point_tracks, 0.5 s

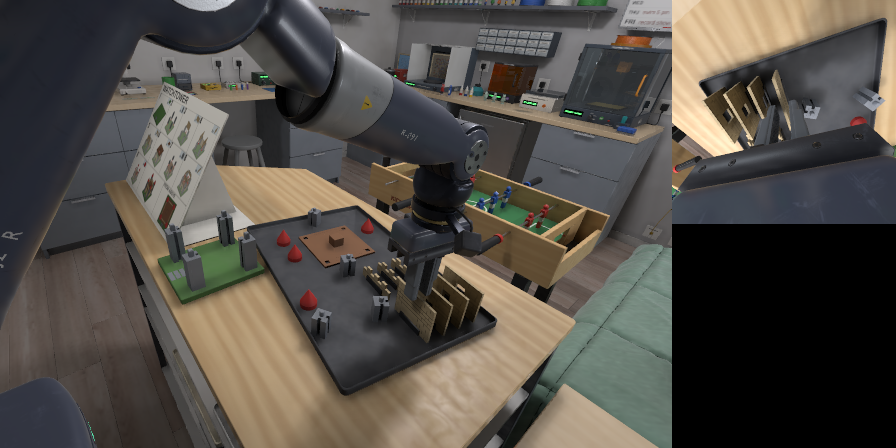R 128 100 540, -6 87 49, -88 18 -44, 17. Base. Camera 429, 6 -87 -50
0: (433.0, 220.0, 0.481)
1: (426.5, 284.1, 0.549)
2: (407.8, 290.5, 0.532)
base: (0.000, 0.000, 0.000)

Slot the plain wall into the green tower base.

0: (428.9, 234.1, 0.493)
1: (423.6, 295.3, 0.560)
2: (405.2, 301.9, 0.544)
